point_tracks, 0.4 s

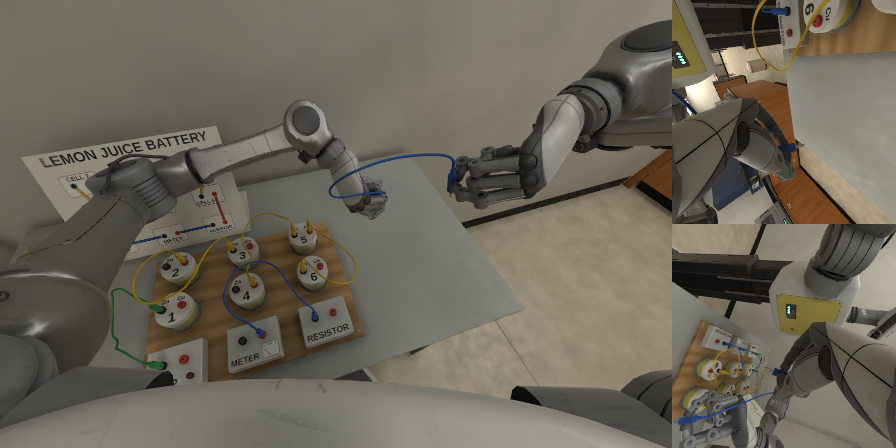R 169 -61 353, -79 11 60, -31 78 -55, 0, tips 18 40 122, 19 61 123, 7 49 68, -11 46 61. L 108 -56 549, 83 11 55, -8 -95 30, 0, tips 18 -38 122, 20 -60 123, 7 -48 68, -11 -46 61. Base. Camera 616, 0 -59 -81
0: (562.8, 158.5, 0.280)
1: (451.3, 176.5, 0.358)
2: (450.7, 185.9, 0.347)
3: (0.018, 0.040, 0.122)
4: (0.019, 0.061, 0.123)
5: (0.007, 0.049, 0.068)
6: (-0.011, 0.046, 0.061)
10: (339.5, 188.6, 0.483)
11: (382.2, 194.4, 0.552)
12: (383.4, 202.5, 0.546)
13: (0.018, -0.038, 0.122)
14: (0.020, -0.060, 0.123)
15: (0.007, -0.048, 0.068)
16: (-0.011, -0.046, 0.061)
base: (0.000, 0.000, 0.000)

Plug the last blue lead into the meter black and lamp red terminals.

0: (512.0, 176.4, 0.272)
1: (408.7, 194.5, 0.347)
2: (407.5, 205.0, 0.336)
3: (0.020, 0.053, 0.118)
4: (0.021, 0.049, 0.117)
10: (295.4, 208.7, 0.447)
11: (346.0, 211.6, 0.519)
12: (347.6, 220.2, 0.512)
13: (0.019, -0.050, 0.118)
14: (0.021, -0.048, 0.117)
16: (-0.011, -0.045, 0.061)
